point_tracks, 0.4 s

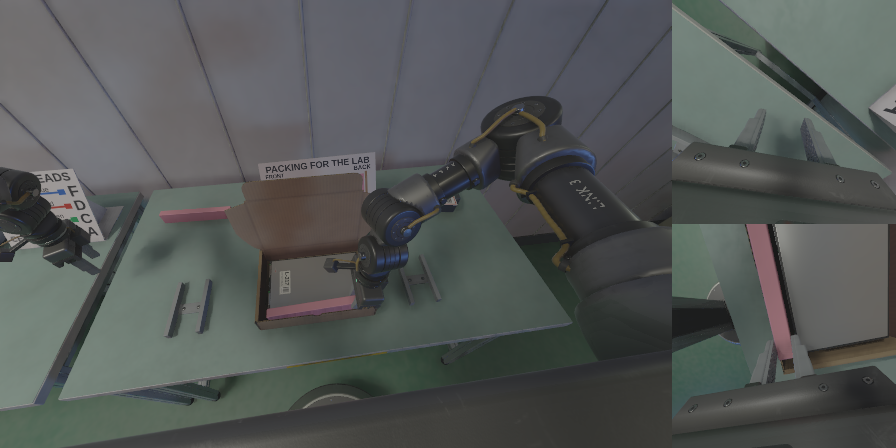R 48 185 627, -19 64 75, -13 -77 62, 21. L -667 105 693, 0 62 78, -53 -67 53, 50. Camera 703, 0 -63 -78
0: (367.8, 274.3, 0.537)
1: (355.6, 305.7, 0.614)
2: (352.7, 289.9, 0.640)
10: (54.3, 235.7, 0.599)
11: (92.0, 252.0, 0.711)
12: (92.5, 270.9, 0.674)

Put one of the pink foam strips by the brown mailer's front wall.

0: (365.1, 277.4, 0.550)
1: (355.7, 310.7, 0.623)
2: (351.9, 289.5, 0.659)
10: (54.6, 235.5, 0.599)
11: (92.1, 251.9, 0.711)
12: (92.7, 270.8, 0.674)
